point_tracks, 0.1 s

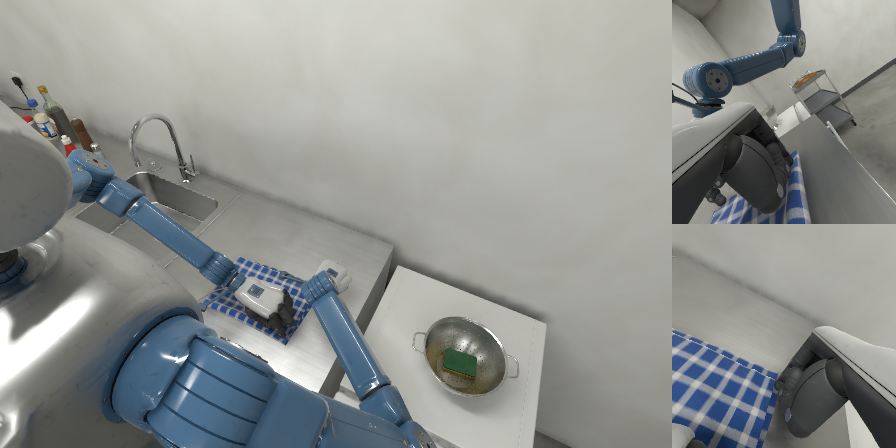R -55 225 1269, -21 58 79, 45 -66 60, 0, tips 30 62 114, 24 68 177, 9 62 106, -14 57 94, -31 55 85. L -165 334 1150, 39 78 49, -81 3 59, 0, tips 30 -62 114, 24 -68 177, 9 -62 105, -15 -58 94, -31 -55 85. Camera 1149, 3 -69 -72
0: (325.2, 272.6, 1.174)
1: (317.2, 291.8, 1.263)
2: (320.0, 287.3, 1.275)
3: (0.030, 0.062, 0.114)
4: (0.024, 0.068, 0.177)
5: (0.009, 0.062, 0.106)
6: (-0.014, 0.057, 0.094)
7: (-0.031, 0.055, 0.085)
10: (262.1, 305.7, 1.091)
11: (278.6, 331.5, 1.156)
12: (283.4, 332.4, 1.144)
13: (0.030, -0.062, 0.114)
14: (0.024, -0.068, 0.177)
15: (0.009, -0.062, 0.105)
16: (-0.015, -0.058, 0.094)
17: (-0.031, -0.055, 0.085)

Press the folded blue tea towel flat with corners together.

0: (325.1, 273.3, 1.176)
1: (317.0, 292.5, 1.264)
2: (319.8, 288.0, 1.276)
3: (0.030, 0.063, 0.114)
4: (0.023, 0.073, 0.178)
5: (0.009, 0.061, 0.106)
10: (262.0, 305.8, 1.091)
11: (278.5, 331.6, 1.156)
12: (283.3, 332.5, 1.144)
13: (0.031, -0.063, 0.114)
17: (-0.031, -0.055, 0.084)
